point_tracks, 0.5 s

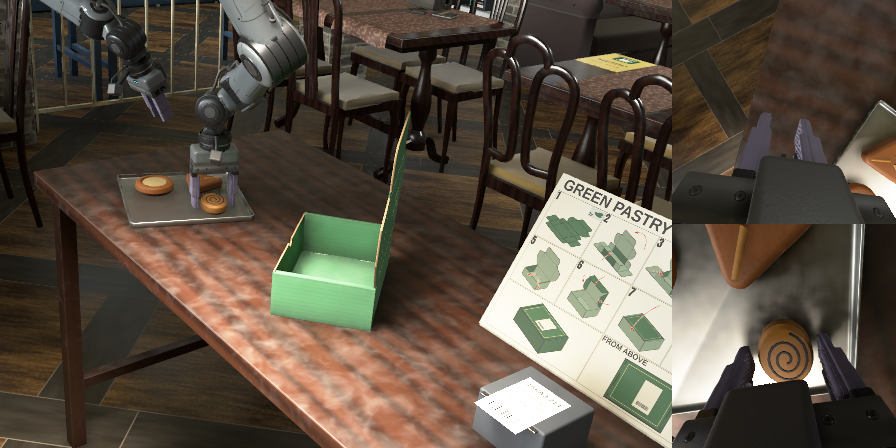R -265 -52 1795, -9 90 42, 94 -7 34, 69. L -418 -268 1995, 24 70 68, 70 36 -62, 28. Base. Camera 1545, 9 -90 -43
0: (213.7, 146.8, 1.744)
1: (191.8, 200.3, 1.780)
2: (232.4, 197.9, 1.810)
10: (141.0, 70.3, 1.914)
11: (166.5, 114.1, 1.980)
12: (155.1, 108.5, 2.010)
base: (0.000, 0.000, 0.000)

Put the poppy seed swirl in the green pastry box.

0: (213.7, 148.5, 1.746)
1: (195.2, 201.7, 1.784)
2: (229.0, 199.7, 1.809)
10: (141.0, 70.3, 1.914)
11: (166.6, 114.2, 1.980)
12: (155.1, 108.6, 2.010)
